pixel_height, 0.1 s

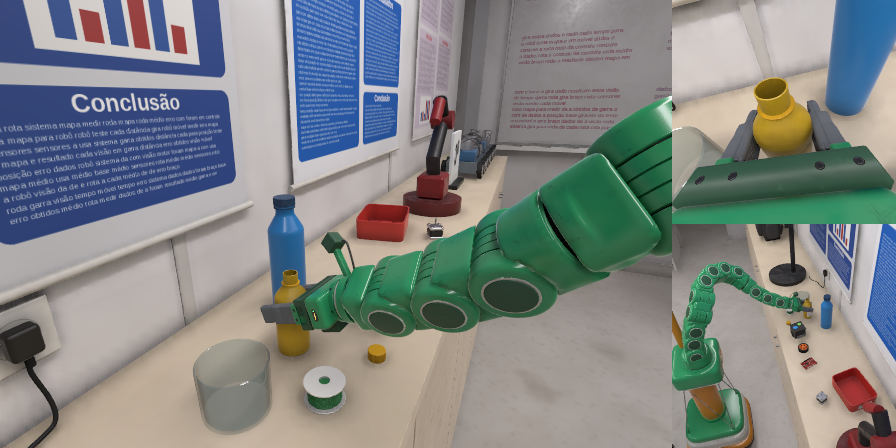R -94 325 546, -80 35 50, 53 0 85, 58. Camera 404, 0 32 95, 100 1 0

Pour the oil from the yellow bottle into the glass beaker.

R282299088500500500490
